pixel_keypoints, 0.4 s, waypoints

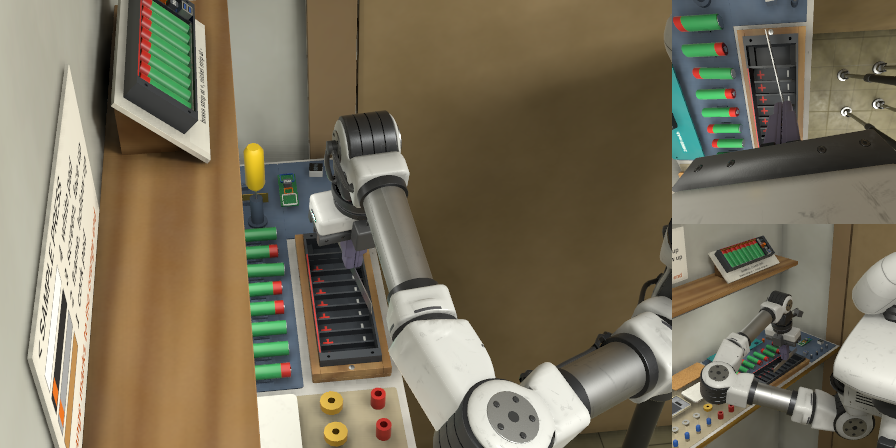R 21 42 1351, -6 59 80, 95 -20 22, 0. Camera 1021, 0 -73 -68

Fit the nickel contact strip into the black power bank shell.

R535504481523587485539585483
